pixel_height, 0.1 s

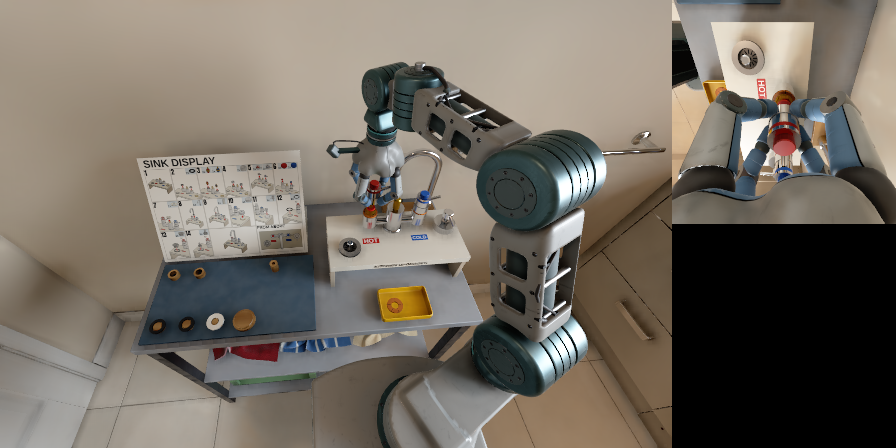R 90 492 505, 0 100 0, 64 0 77, 29, tips 0 -24 156, 24 0 157, 0 24 157, -24 0 156. Base. Head -5 50. Camera 727, 0 77 64, 100 0 0

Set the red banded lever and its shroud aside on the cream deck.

R368192241500500500485t500527485i459500472m500459472r538500474 B500500500
